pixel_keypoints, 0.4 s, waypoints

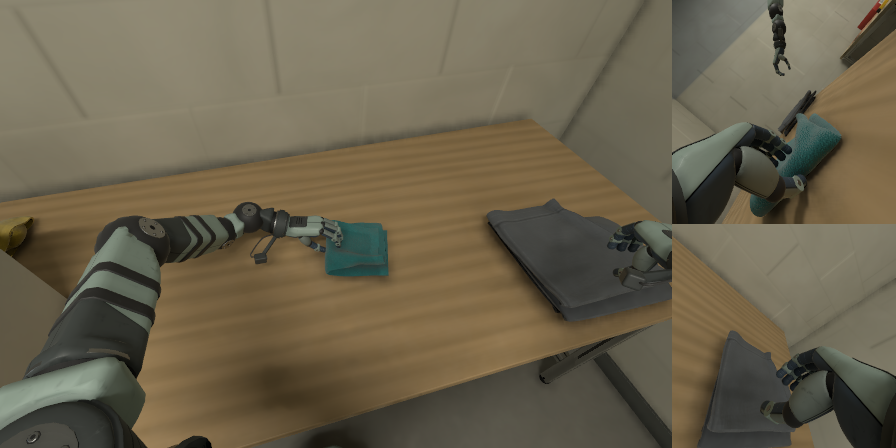R 454 55 509, 8 46 89, 28 -86 42, 33, tips 12 16 104, 17 62 105, 3 62 105, -11 63 102. L -15 53 767, 59 54 60, -81 37 46, 31, tips 13 -19 104, 18 -62 105, 3 -63 105, -10 -62 102. Base. Head 17 49. Camera 638, 0 -66 -75

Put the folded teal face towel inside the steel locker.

R844498500t500500500i500500500m500500500r500500500 L462492502490535495499529508t501479494i500513497m500507498r500506500 B500500500
